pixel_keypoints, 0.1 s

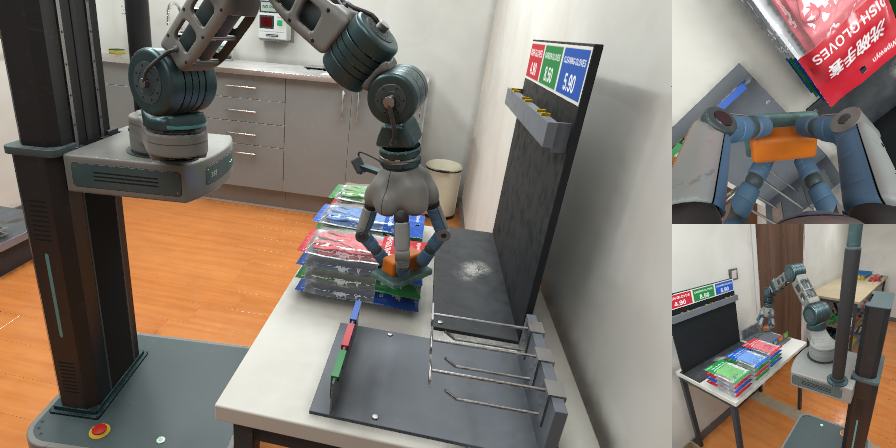R 108 53 772, 9 88 47, 99 -2 -15, 41, tips 0 -30 156, 30 0 157, 0 30 157, -31 0 157. Base. Camera 489, 7 -92 -38

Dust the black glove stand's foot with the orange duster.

R585435544574532541602534535t500518492i472500486m500471485r529500485 B500500500
